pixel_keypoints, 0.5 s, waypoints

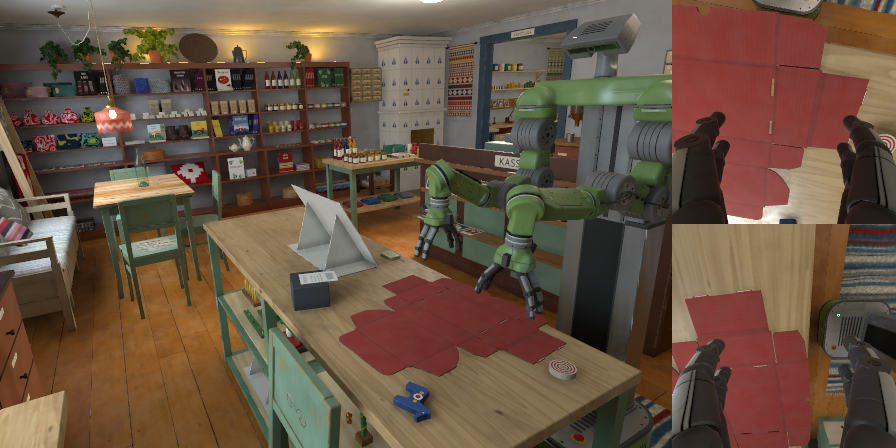R 338 87 1391, 4 96 29, 87 -17 45, 126, tips 18 -74 147, 18 74 147, -18 74 147, -18 -74 147. L 437 191 1077, -2 94 35, 61 29 -74, 126, tips 18 74 146, 18 -74 147, -18 -74 147, -18 74 147. Base. Camera 607, -5 -96 -29

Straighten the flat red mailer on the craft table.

R602485500t500500500i500500500m500499500r500501500 L681540487705622477651593484t500501500i500500500m500500500r500500500 B500500500
